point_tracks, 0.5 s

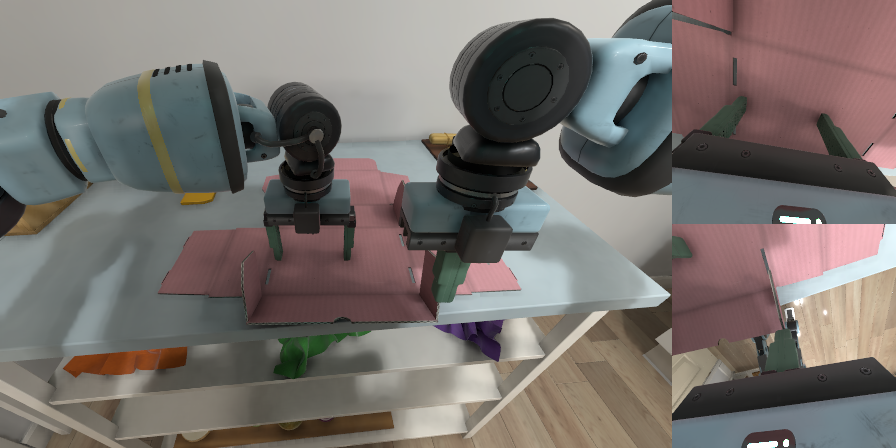R 120 72 311, 0 83 56, 100 0 0, 0. L -37 44 446, 0 77 64, 100 0 0, 99. Base. Head 0 40. Camera 333, 0 -77 -64
0: (472.1, 192.0, 0.244)
1: (433.7, 287.8, 0.311)
2: (451.6, 287.8, 0.311)
10: (307.0, 186.9, 0.369)
11: (348.8, 250.3, 0.446)
12: (274.7, 250.2, 0.446)
base: (0.000, 0.000, 0.000)
head: (-0.001, 0.692)

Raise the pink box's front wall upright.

0: (449.4, 155.0, 0.295)
1: (420.3, 243.7, 0.362)
2: (435.7, 243.7, 0.362)
10: (309.5, 197.5, 0.380)
11: (348.4, 258.8, 0.457)
12: (275.3, 257.3, 0.456)
